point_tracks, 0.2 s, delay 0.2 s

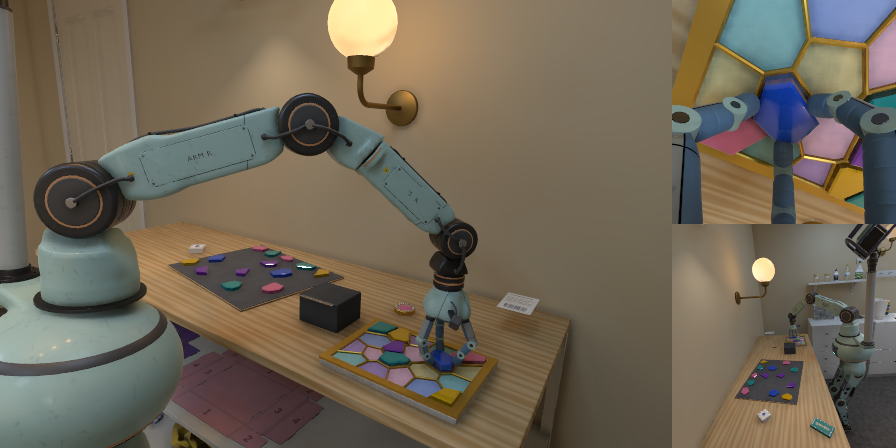R 220 269 865, -2 97 23, -82 -15 55, 43, tips 0 -30 146, 25 15 146, -26 14 146. Base. Camera 493, 2 -97 -23
0: (446.0, 299.1, 0.838)
1: (456.2, 358.2, 0.848)
2: (426.9, 348.5, 0.882)
3: (0.000, -0.030, 0.146)
4: (0.025, 0.015, 0.146)
5: (-0.026, 0.014, 0.146)
base: (0.000, 0.000, 0.000)

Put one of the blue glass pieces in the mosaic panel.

0: (445.0, 300.0, 0.838)
1: (456.9, 359.3, 0.847)
2: (425.3, 349.2, 0.884)
3: (0.000, -0.034, 0.146)
4: (0.028, 0.017, 0.146)
5: (-0.029, 0.016, 0.146)
